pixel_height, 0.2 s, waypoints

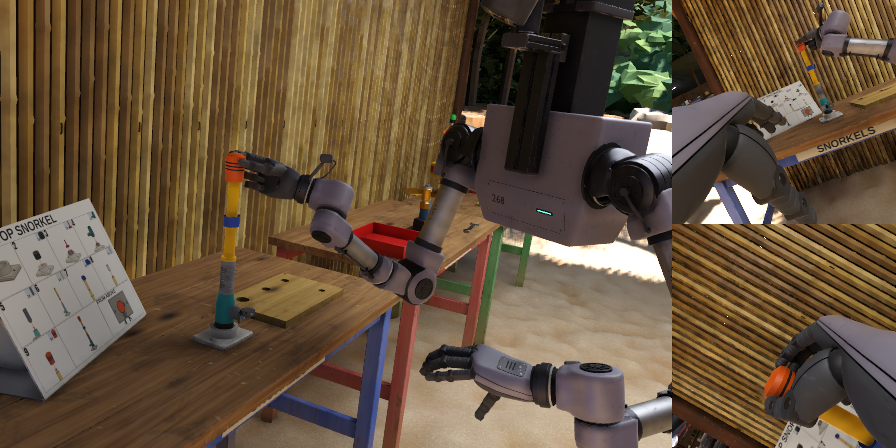R -186 184 1308, -82 -22 -53, -53 -6 85, 34, tips 16 21 124, 23 70 125, 5 70 125, -12 43 56, -28 40 52. L 252 466 939, -50 75 44, 75 62 -21, 96, tips 15 12 123, 26 -105 124, 5 -106 125, -16 -106 122, -40 -102 103. Base. Camera 587, 2 22 97, 99 -11 0

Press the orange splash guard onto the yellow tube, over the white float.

R237164395500500499485t507556469i497468487m500471486r500500499l500500499 L456386121 B500500500
